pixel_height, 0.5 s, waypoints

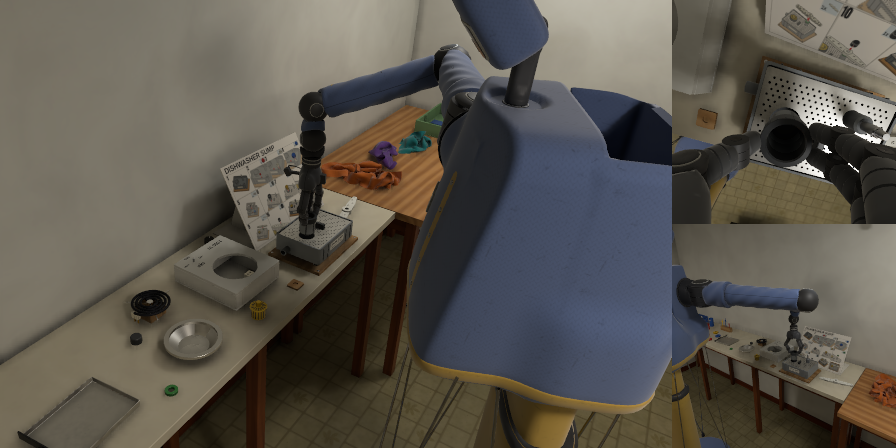R -18 945 1642, 0 100 1, 28 -1 96, 49, tips 0 -36 176, 15 36 178, -15 36 178. Base. Camera 1108, 4 51 86, 100 -8 0

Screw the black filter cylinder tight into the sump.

R307221133500482499485t500512497i500490498m500490498 B500500500
